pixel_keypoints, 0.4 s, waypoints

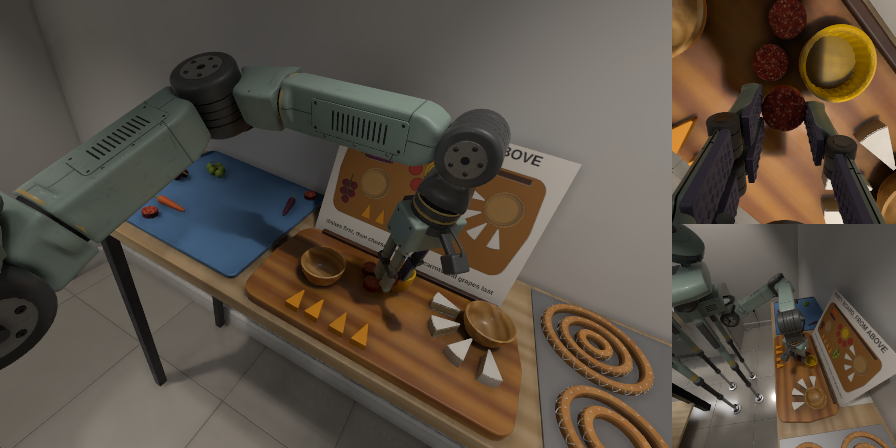R 100 82 503, -20 67 71, 93 -10 36, 30. Base. Camera 435, 16 -80 -58

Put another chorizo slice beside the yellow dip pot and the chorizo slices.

R581537548544604542565597537 B500500500
